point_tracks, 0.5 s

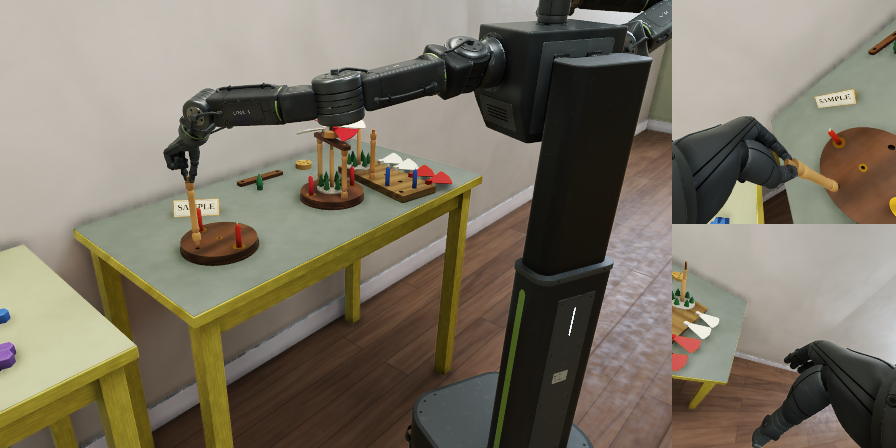R 576 -491 1606, 0 90 44, -30 -42 86, 81, tips 13 -10 103, 18 89 104, 3 90 105, -11 90 102, -24 88 86. L -342 -109 1278, 0 90 43, 80 26 -55, 0, tips 13 -31 105, 13 -49 106, 6 -37 57, -8 -35 51, -18 -34 46. Base. Camera 1521, 0 -90 -44
0: (538.7, 10.9, 1.554)
1: (542.9, 57.5, 1.563)
2: (522.1, 52.3, 1.650)
3: (0.013, -0.010, 0.103)
4: (0.018, 0.089, 0.104)
5: (0.003, 0.090, 0.105)
6: (-0.011, 0.090, 0.102)
7: (-0.024, 0.088, 0.086)
10: (181.4, 125.4, 1.227)
11: (190.6, 176.8, 1.273)
12: (185.0, 175.0, 1.284)
13: (0.013, -0.031, 0.105)
14: (0.013, -0.049, 0.106)
15: (0.006, -0.037, 0.057)
16: (-0.008, -0.035, 0.051)
17: (-0.018, -0.034, 0.046)
base: (0.000, 0.000, 0.000)

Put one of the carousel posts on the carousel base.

0: (538.9, 10.9, 1.554)
1: (543.0, 57.5, 1.563)
2: (522.1, 52.2, 1.649)
10: (180.5, 127.2, 1.231)
11: (189.7, 178.5, 1.277)
12: (184.1, 176.6, 1.288)
13: (0.013, -0.037, 0.103)
14: (0.014, -0.042, 0.103)
17: (-0.018, -0.034, 0.045)
